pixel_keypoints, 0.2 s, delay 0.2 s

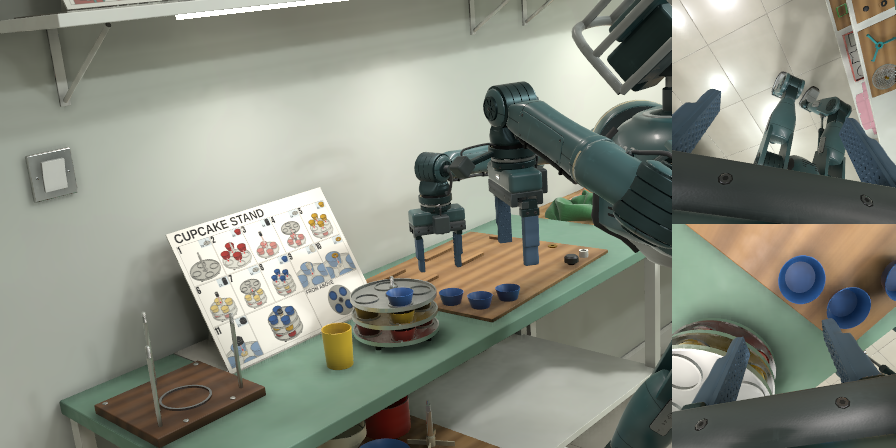R 221 84 1838, 10 96 26, 98 -14 12, 68. L 269 31 1283, 10 96 26, -12 -25 96, 110. Base. Camera 689, -10 -96 -26

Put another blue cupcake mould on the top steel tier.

R607495523592578522631569523 L675412500666513500694548500 B500500500
